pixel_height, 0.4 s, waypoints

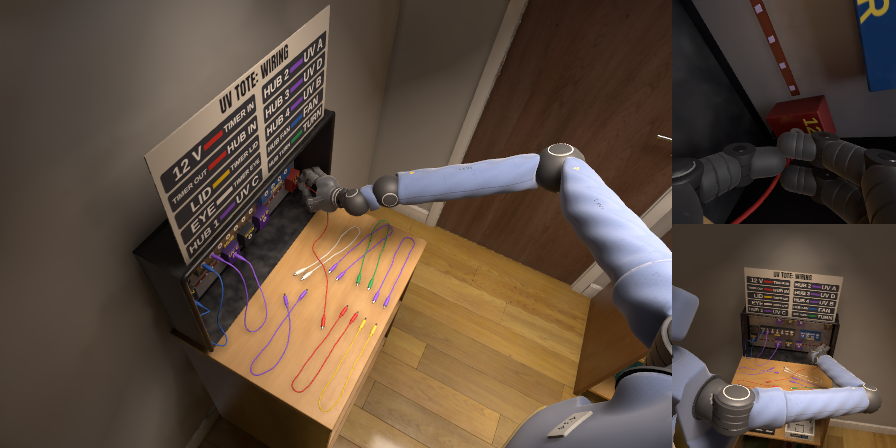R -32 1047 948, -58 50 64, -9 -82 56, 0, tips 0 -10 159, 15 4 158, -15 8 160. Base. Camera 1132, 5 79 61, 100 -7 0

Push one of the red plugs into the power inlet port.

R300184086500500503500t500507496i500497499m500494497 B500500500
